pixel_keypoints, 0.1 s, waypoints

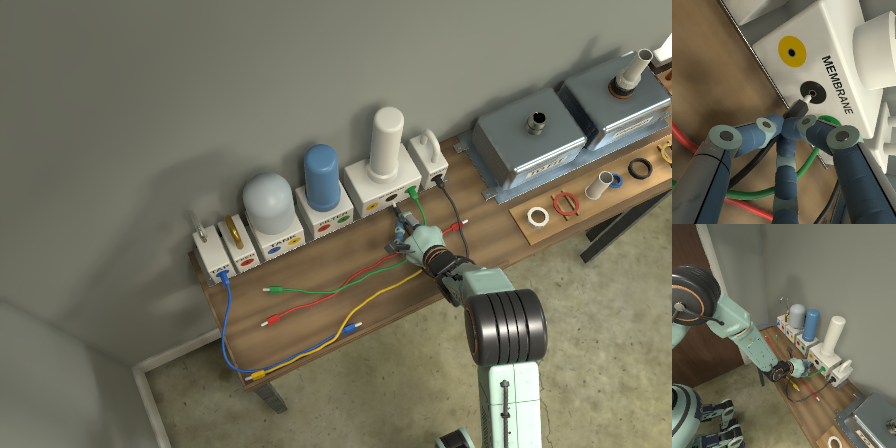R 153 -4 1454, -35 -48 81, 65 -74 -15, 0, tips 0 -8 148, 4 3 144, -8 7 148. Base. Camera 1414, -1 -36 -93

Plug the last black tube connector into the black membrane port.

R590533503t500508496i499499499m508493495 B500500500
